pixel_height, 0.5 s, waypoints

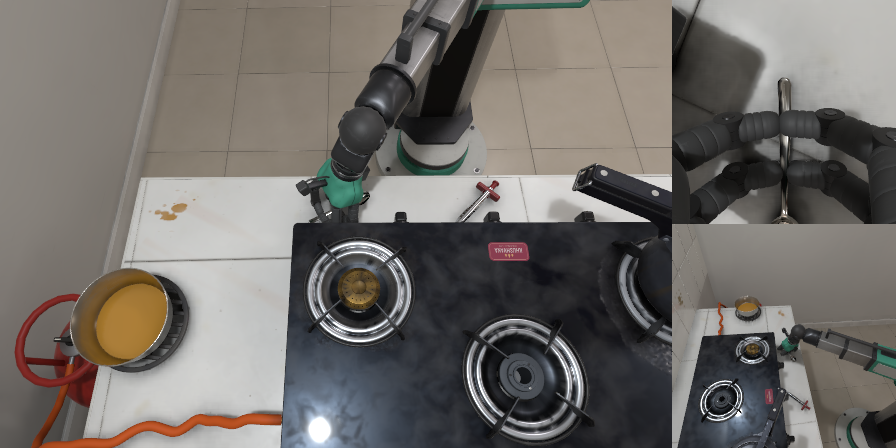R -45 778 353, -27 95 -14, -45 0 89, 0, tips 18 -8 130, 18 4 131, -18 9 130, -18 -9 131. Camera 785, -3 92 39, 100 4 0

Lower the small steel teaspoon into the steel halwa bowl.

R325201062500500500501t500502499i500497498m500497498r500504498
